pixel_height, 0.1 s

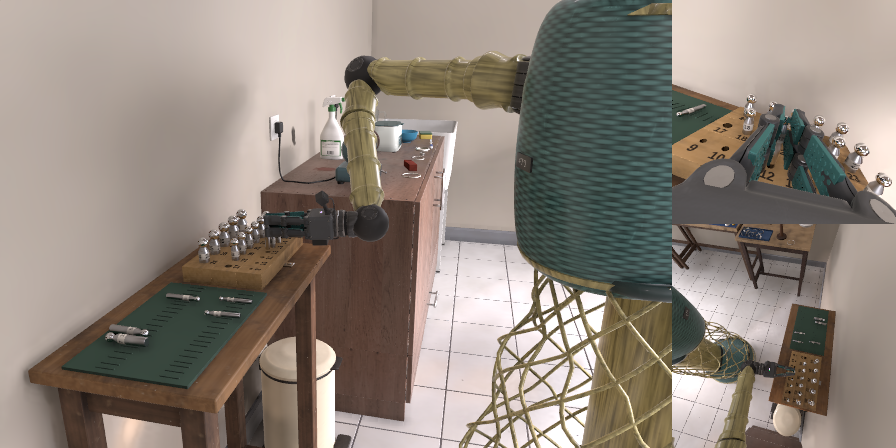R -150 404 1232, -99 5 10, 10 0 99, 11. Camera 510, 0 31 95, 100 0 0

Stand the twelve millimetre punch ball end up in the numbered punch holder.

R272225103500500500489
